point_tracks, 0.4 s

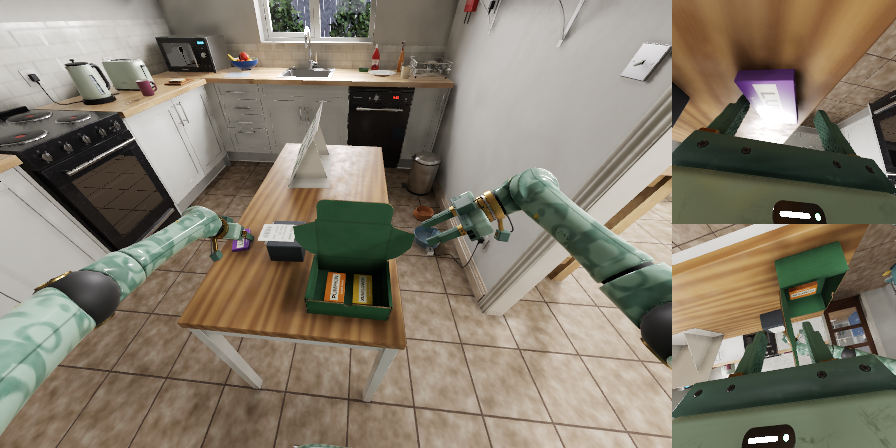R 237 20 563, -76 43 49, -11 66 -74, 50. L -350 46 799, 6 25 97, -99 -8 8, 90. Base. Camera 595, 0 -73 -68
0: (480.6, 209.2, 0.505)
1: (426.4, 221.9, 0.589)
2: (432.2, 241.2, 0.537)
10: (218.0, 228.3, 0.683)
11: (222.1, 234.6, 0.803)
12: (251.7, 237.3, 0.794)
base: (0.000, 0.000, 0.000)

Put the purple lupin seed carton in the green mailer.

10: (221.4, 227.4, 0.682)
11: (222.6, 236.5, 0.796)
12: (252.7, 236.6, 0.797)
